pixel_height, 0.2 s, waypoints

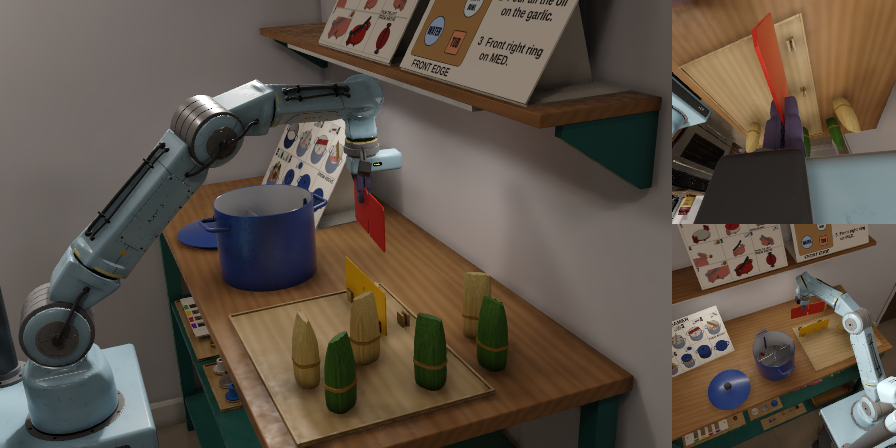R 29 478 1423, 0 100 1, 97 0 24, 1. Camera 706, -2 35 94, 100 5 0

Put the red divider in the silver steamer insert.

R342174263500520500499
